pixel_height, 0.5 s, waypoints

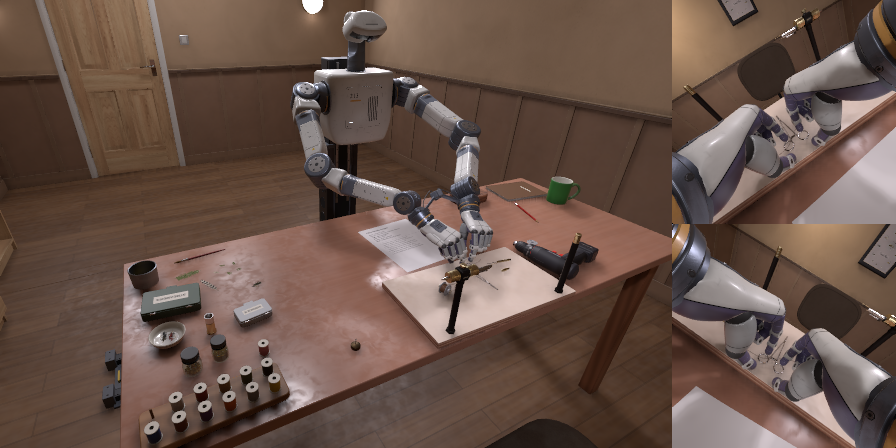R 357 618 928, 37 92 -14, 56 -33 -76, 11, tips 15 28 124, 15 66 125, 6 44 74, -10 40 66, -22 39 59. L 397 615 948, -14 92 -37, -21 34 92, 12, tips 15 -28 124, 15 -66 125, 6 -44 74, -9 -40 66, -21 -39 60. Base. Camera 660, 0 47 88, 100 -1 0

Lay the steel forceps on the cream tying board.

R449247076500500497537t501476500i500524500m500500500r500500500l500500500 L468241079498500502536t500524500i500476500m500500500r500500500l500500500
